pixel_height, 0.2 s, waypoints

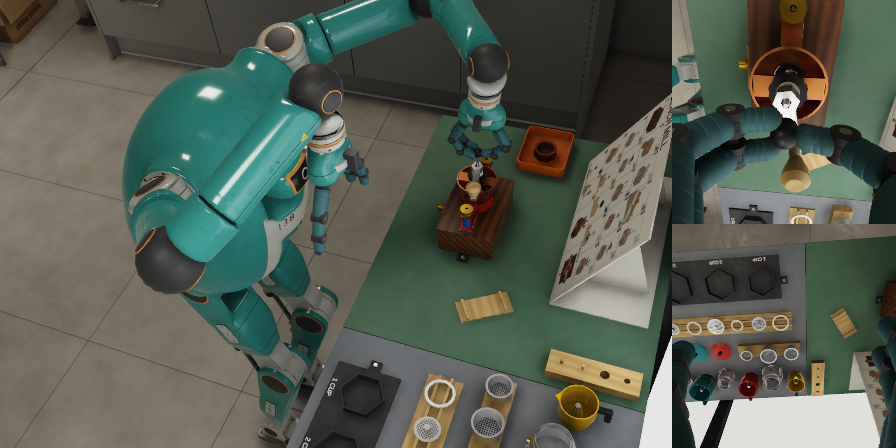R -106 880 795, 1 100 0, 40 0 92, 126, tips 0 -75 146, 12 74 147, -12 74 147. L 148 1127 1134, -7 100 3, 92 7 -39, 8, tips 0 16 129, 12 -10 131, -12 -10 131. Base. Camera 1352, -9 75 65, 99 12 0

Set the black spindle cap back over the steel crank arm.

R338208472 L476156217503500500492t500498499i500503499m500503498
